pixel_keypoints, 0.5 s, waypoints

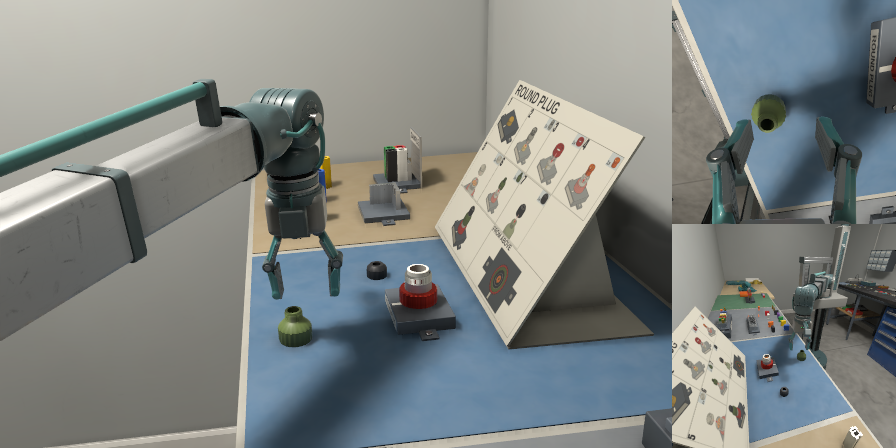R -40 83 878, 9 92 39, 99 -6 -8, 63. Camera 1348, -6 -93 -36

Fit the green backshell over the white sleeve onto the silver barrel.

R446475500423605493485599500
